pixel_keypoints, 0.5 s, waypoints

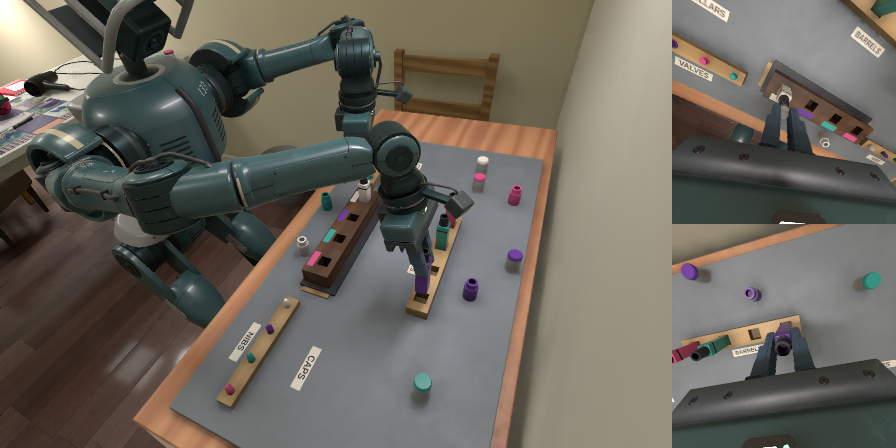R 141 62 622, 33 77 55, -44 64 -63, 20. L 55 -132 803, 11 73 68, -17 69 -71, 10. Base. Camera 604, -11 -73 -67

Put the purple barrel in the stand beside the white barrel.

R569466499589545494583565504 L520336516525417518525410509 B500500500
